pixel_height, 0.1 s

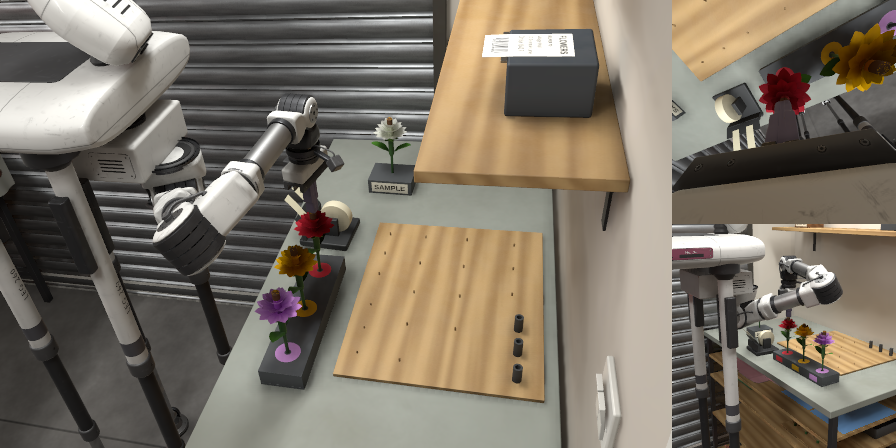R -131 774 1112, 0 100 0, -45 0 -89, 0. Base. Camera 997, -6 60 80, 99 10 0

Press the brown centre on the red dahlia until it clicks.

R309206222500500500501 B500500500
